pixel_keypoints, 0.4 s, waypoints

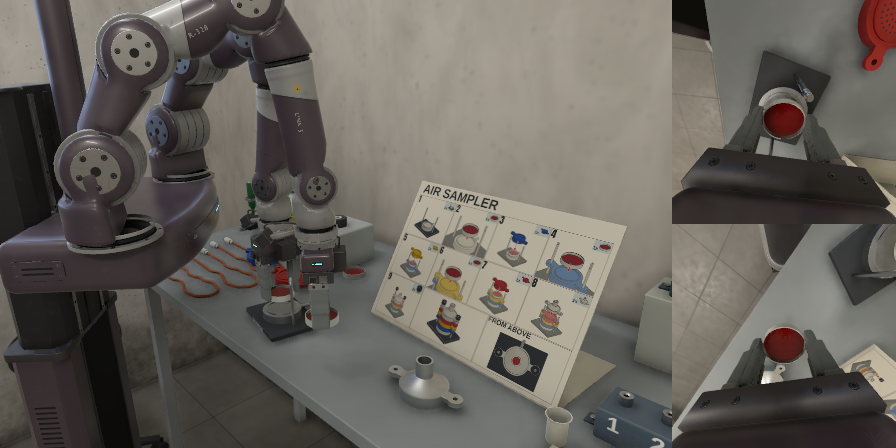R -25 148 855, 4 95 31, -2 -31 95, 56. L -115 134 1047, 3 95 32, 80 -21 56, 56. Base. Camera 523, -3 -95 -31

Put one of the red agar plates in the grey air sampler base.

R480530501484644504484615498 L441517500458591498430606502 B500500500
